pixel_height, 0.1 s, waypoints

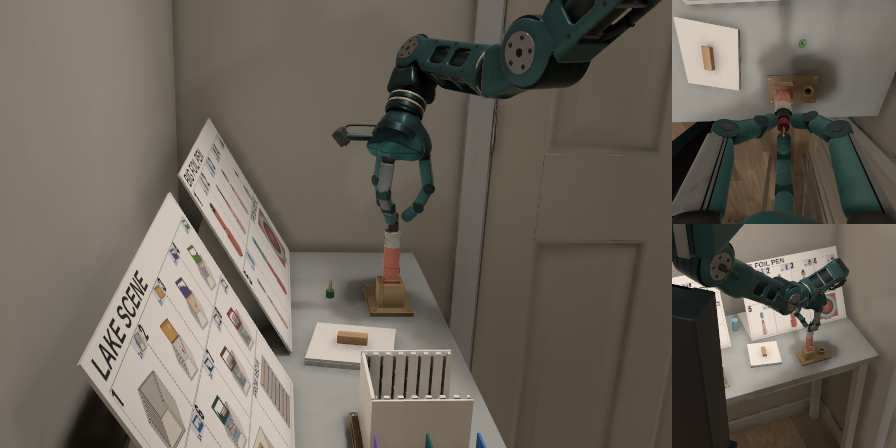R 106 346 1133, 0 100 0, 47 0 88, 18, tips 0 -18 152, 15 9 153, -15 9 152. Base. Camera 511, 1 31 95, 100 -3 0

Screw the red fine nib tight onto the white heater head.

R394211166500480500501t500500501i499500499m500500500 B500500500
